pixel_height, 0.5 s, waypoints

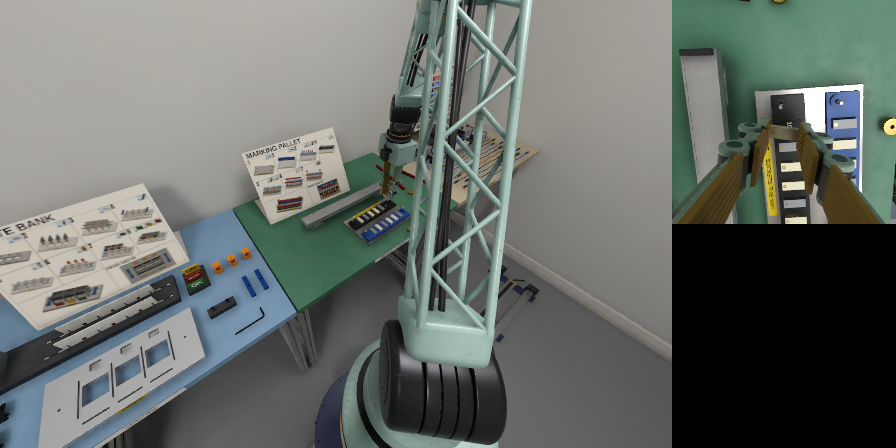R 221 621 800, 0 100 0, 45 0 -89, 33. Camera 717, 0 71 70, 100 0 0

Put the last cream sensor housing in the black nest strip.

R386198061499477500494
